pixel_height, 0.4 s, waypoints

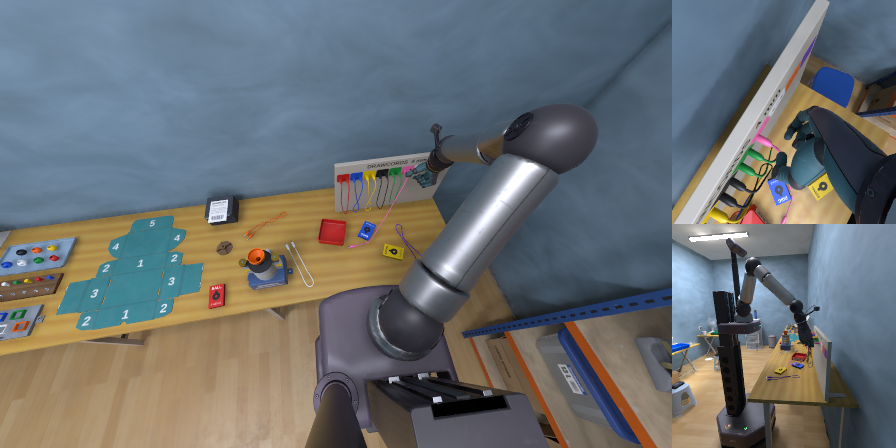R 291 665 610, -62 76 20, 78 57 27, 11, tips 17 28 106, 17 65 108, 7 44 74, -10 41 65, -22 39 60. Base. Camera 902, 0 86 51, 100 0 0

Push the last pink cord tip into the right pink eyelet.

R420188252495512499499t500501500i500500500m500500500r500500501l500500499 B500500500
